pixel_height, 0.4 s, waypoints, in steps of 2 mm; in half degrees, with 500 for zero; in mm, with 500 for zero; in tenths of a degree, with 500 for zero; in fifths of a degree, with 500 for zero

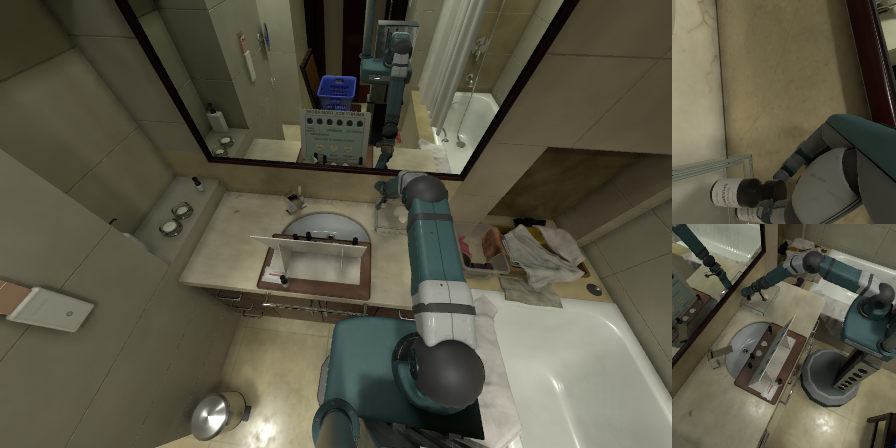R 242 831 755, 40 89 21, -46 -1 89, 11, tips 16 27 124, 16 63 126, 7 44 72. Base. Head 8 55. Camera 1755, 0 82 57, 100 0 0

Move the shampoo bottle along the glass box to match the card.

R383195461517476473489t500502499i499498500m500500500 B500500500 E500500
